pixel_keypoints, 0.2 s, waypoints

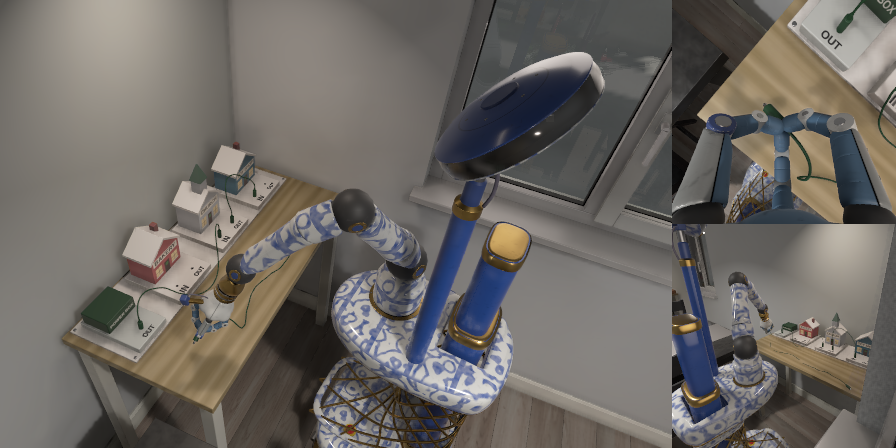R -361 282 1364, -53 69 50, 13 -51 85, 1, tips 0 -9 131, 8 2 133, -9 2 133. Base. Camera 1277, 9 -72 -68

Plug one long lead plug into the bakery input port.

R384605506364646511365641505t500507495i483493487m516494488 B500500500
